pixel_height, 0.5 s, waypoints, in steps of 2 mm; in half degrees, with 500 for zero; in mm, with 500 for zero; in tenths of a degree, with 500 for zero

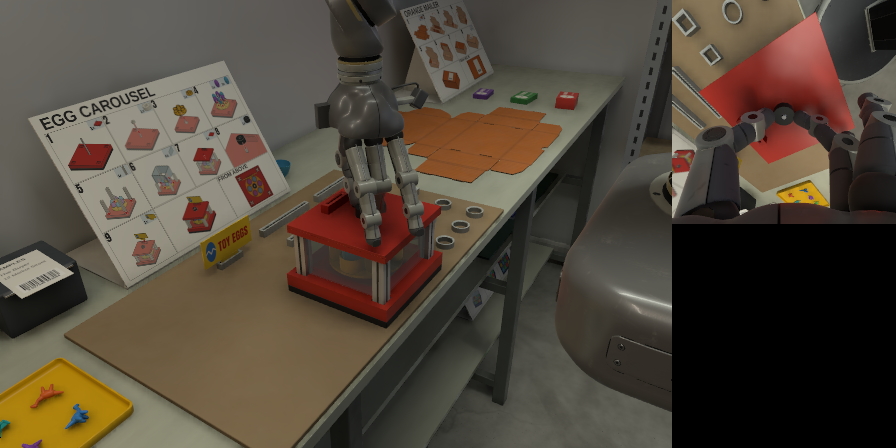R 26 365 735, 1 100 -2, 38 -2 -93, 24, tips 0 -25 175, 30 100 174, 0 22 178, -30 95 176. Base. Camera 1314, -2 48 88, 100 4 0

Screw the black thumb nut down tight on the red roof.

R364200474500499500514t500493500i500515491m500506500r500517491
